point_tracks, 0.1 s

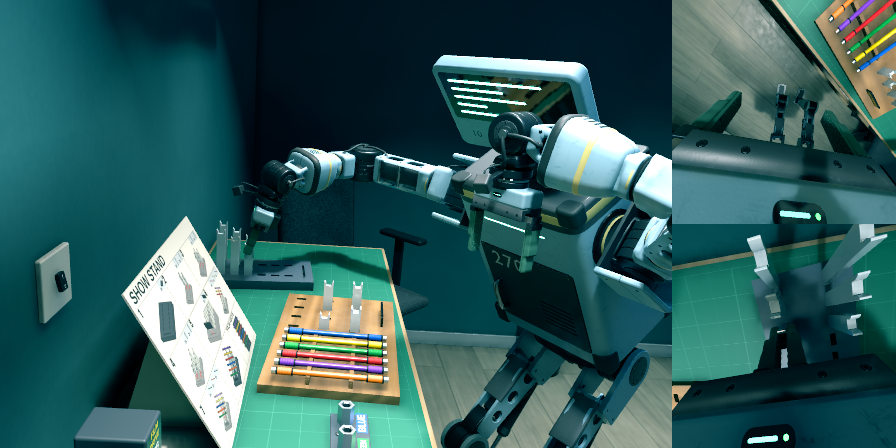R -230 65 1593, -41 89 21, -10 -28 96, 9. L 282 51 1045, -7 96 27, -52 -26 81, 110. Base. Camera 601, 6 -96 -27
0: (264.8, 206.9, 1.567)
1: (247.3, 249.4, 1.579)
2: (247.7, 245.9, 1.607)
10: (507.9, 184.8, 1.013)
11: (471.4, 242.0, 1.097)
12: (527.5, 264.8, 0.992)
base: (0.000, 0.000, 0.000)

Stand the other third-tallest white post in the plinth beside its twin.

0: (264.8, 207.2, 1.567)
1: (247.1, 250.8, 1.571)
2: (247.8, 245.3, 1.615)
10: (507.7, 184.9, 1.013)
11: (471.3, 242.0, 1.097)
12: (527.3, 264.8, 0.992)
